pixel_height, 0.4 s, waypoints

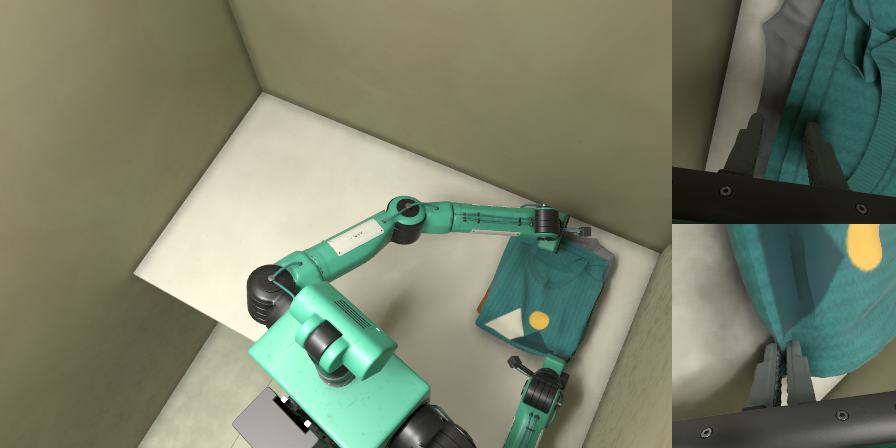R 366 1757 406, 39 72 57, 32 -69 65, 6. L 424 1728 749, 39 90 19, -38 34 -86, 36. Base. Camera 1792, -12 89 43, 99 13 0

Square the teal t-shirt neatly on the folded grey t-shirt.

R555360041500500500494 L560237058500500500501 B500500500
